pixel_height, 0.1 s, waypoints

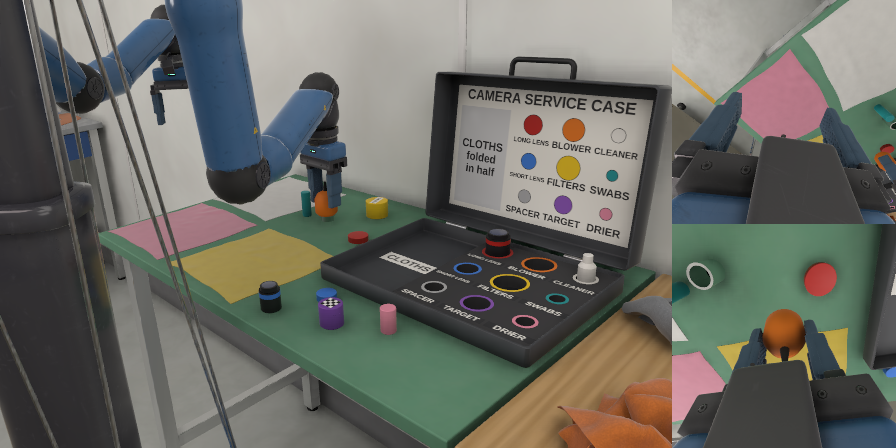R -46 407 1211, -1 100 1, 66 1 -75, 47. L -389 267 1461, 0 100 0, 100 0 -9, 94. Base. Camera 498, -2 36 93, 100 6 0

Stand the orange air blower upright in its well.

R348202092499499499490 L181117232 B500500500
